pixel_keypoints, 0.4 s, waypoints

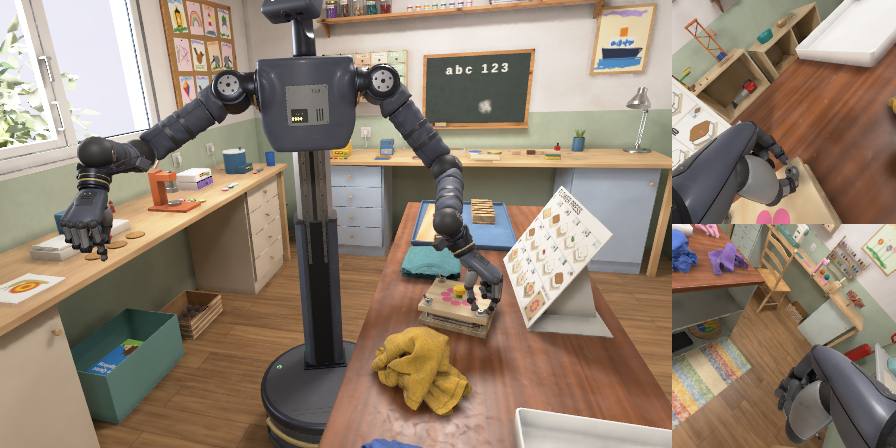R -486 65 878, 4 94 34, 6 33 -94, 0, tips 21 44 80, 17 48 125, 6 43 74, -10 40 66, -22 39 60. L 355 203 1028, 0 97 26, -83 -15 54, 8, tips 16 -31 125, 15 -63 126, 7 -43 74, -10 -40 66, -21 -39 60. Base. Camera 629, -5 -94 -34

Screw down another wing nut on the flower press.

R254462500270542500265547500t500500500i500500500m500500500r500499501l500500500 L644556489641619501644626497t498499499i500501500m500500500l499500500 B500500500
